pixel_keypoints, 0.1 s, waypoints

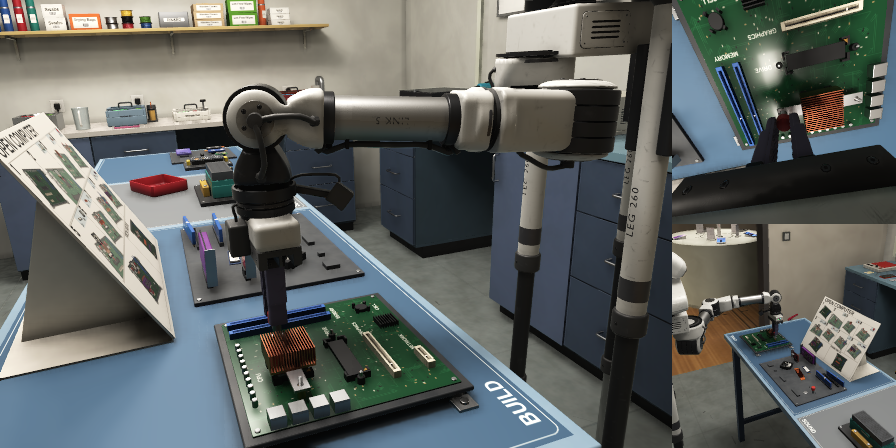R -71 101 601, 5 95 30, 33 27 -90, 16. Base. Camera 335, -5 -95 -30

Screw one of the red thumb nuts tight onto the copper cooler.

R431480501435615507444638495 B499500500
